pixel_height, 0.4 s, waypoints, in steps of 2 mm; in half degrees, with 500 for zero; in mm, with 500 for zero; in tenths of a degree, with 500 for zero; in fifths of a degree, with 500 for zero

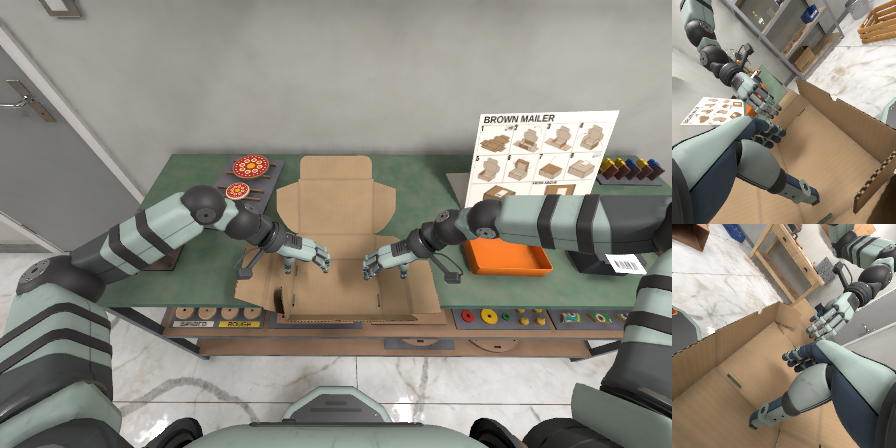R 120 574 288, -7 100 -2, -100 -7 -2, 78, tips 12 -6 105, 18 85 106, 4 85 105, -10 85 102. L -69 554 293, 7 100 -2, -100 7 -4, 77, tips 13 6 105, 18 -84 105, 4 -84 106, -11 -85 102. Base. Head 0 52. Camera 1469, 0 79 61, 100 0 0

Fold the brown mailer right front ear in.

R412293449498488511499t500500500i500499500m500500500r500500500 L323272431501505506500t500500500m499501500r501500500 B500500500 E500499
